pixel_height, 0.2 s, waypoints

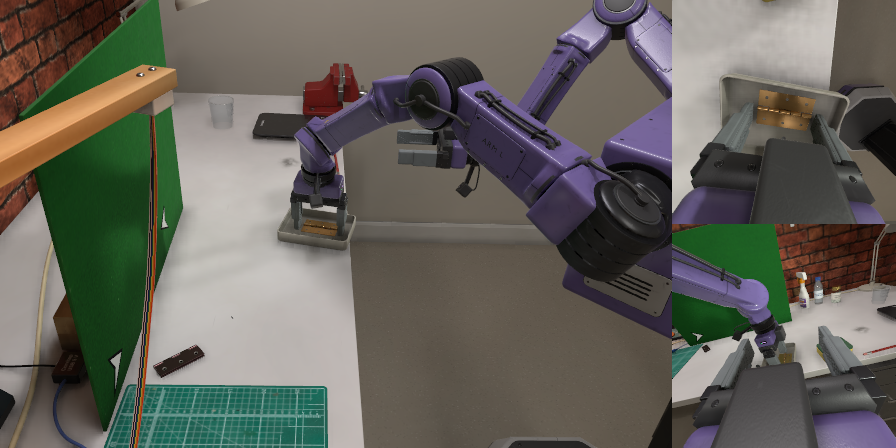R 156 482 1083, -100 3 7, 7 2 100, 94. L -12 655 1049, 3 99 14, 98 0 -21, 84. Camera 673, 2 53 85, 100 -4 0

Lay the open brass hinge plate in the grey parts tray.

R402146191 L318224017500500500505
